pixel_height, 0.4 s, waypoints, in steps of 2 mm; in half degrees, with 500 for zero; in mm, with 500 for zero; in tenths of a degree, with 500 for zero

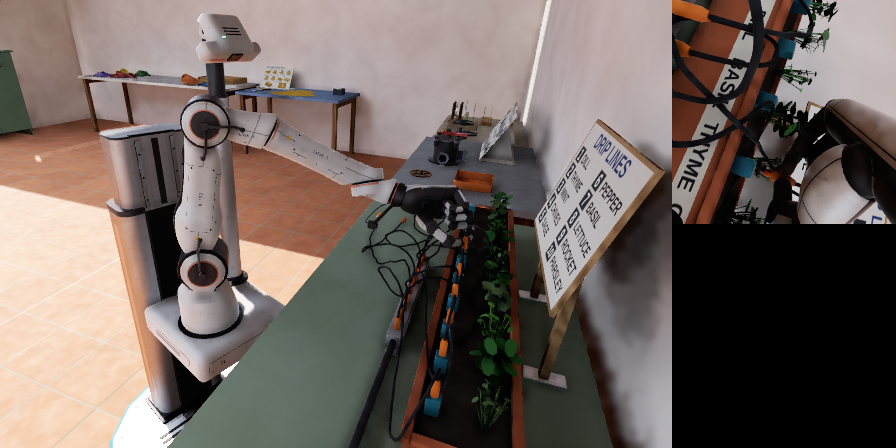R 335 445 855, 53 38 -76, 83 -6 55, 0, tips 25 53 154, 26 80 156, 9 65 89, -14 61 79, -31 59 72. Base. Camera 1420, 1 43 90, 100 -3 0

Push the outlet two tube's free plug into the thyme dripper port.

R466245484500500500501t501506497i501495498m500500500r499501500l501500500 B500500500
